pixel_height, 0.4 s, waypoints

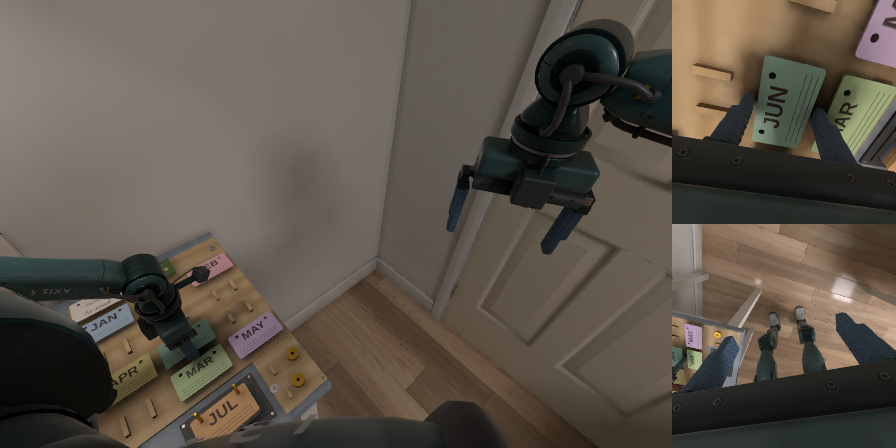R 219 293 299, 0 100 0, 94 0 -35, 110. L -308 609 304, 0 100 0, 65 0 -76, 65. Base. Head 20 43. Camera 629, 0 68 73, 100 0 0

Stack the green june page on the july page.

R498231336 L184339021500500500486 B500500500 E499500
